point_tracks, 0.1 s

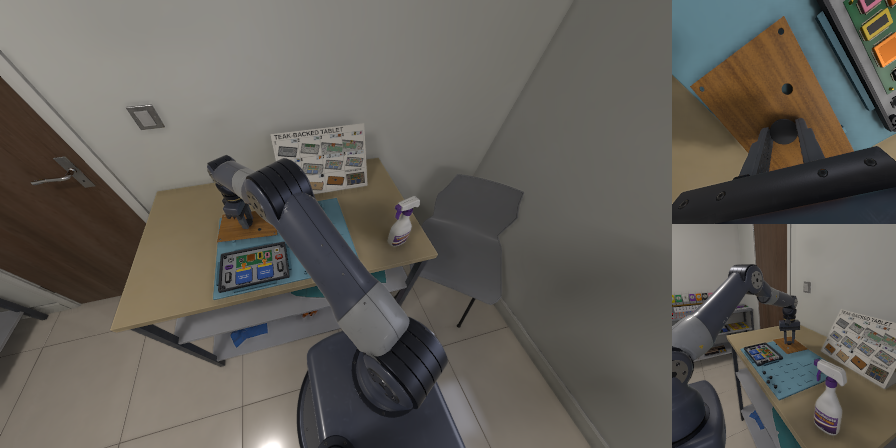R -316 -10 832, 0 63 77, -11 77 -63, 32. Base. Camera 675, 0 -63 -77
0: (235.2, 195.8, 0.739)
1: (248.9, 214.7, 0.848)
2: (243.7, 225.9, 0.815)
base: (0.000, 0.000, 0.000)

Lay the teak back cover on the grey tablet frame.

0: (234.5, 193.6, 0.731)
1: (247.9, 213.9, 0.837)
2: (243.6, 223.2, 0.810)
